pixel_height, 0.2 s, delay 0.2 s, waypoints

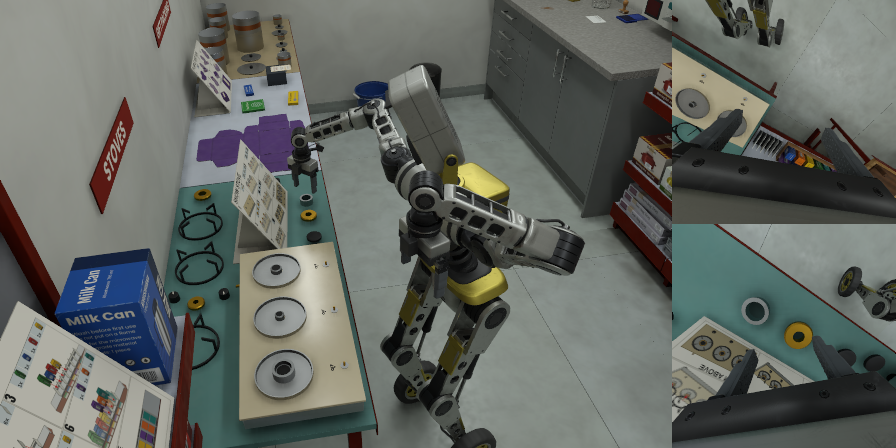R -190 1163 1752, 0 100 -1, 80 -1 -60, 76. L 129 795 846, 0 100 0, 46 0 -89, 110. Base. Camera 1285, -4 61 79, 100 6 0

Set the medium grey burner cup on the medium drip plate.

R304187074501500500500 L421273490 B500500500
